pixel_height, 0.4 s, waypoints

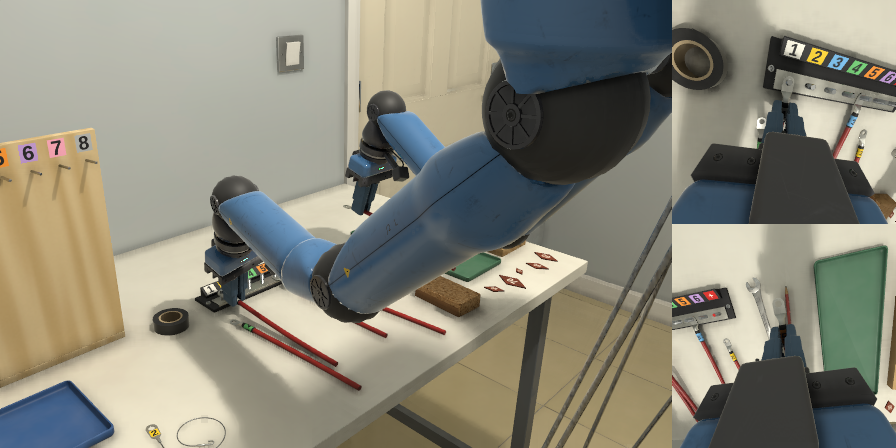R 54 461 1229, -19 96 20, 72 0 70, 9. L -185 547 997, -11 95 30, 68 -15 71, 9. Camera 584, 0 38 93, 100 0 0

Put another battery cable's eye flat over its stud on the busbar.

R360205123500500500491 L234300025502500502492
